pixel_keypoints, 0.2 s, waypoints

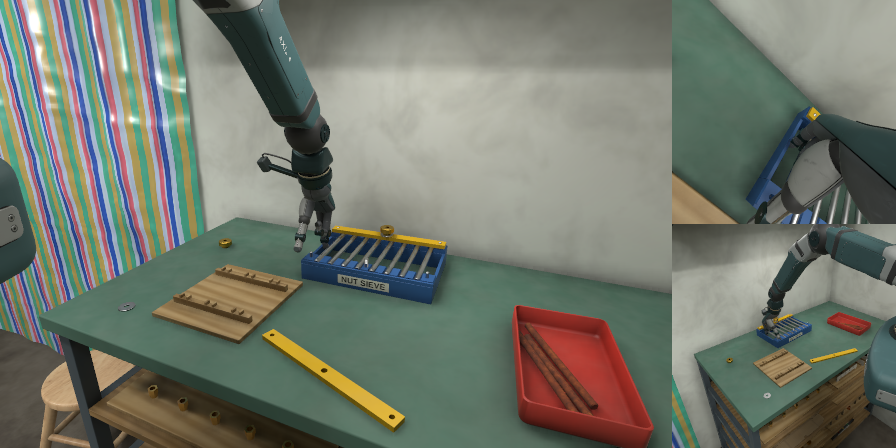R -48 43 837, -14 99 5, 40 2 92, 71, tips 15 -12 123, 10 104 123, 6 44 74. Base. Camera 393, 0 -93 -36

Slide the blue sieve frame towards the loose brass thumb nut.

R469440519453526521471524515t500500500i507502500m500500500 B500500500
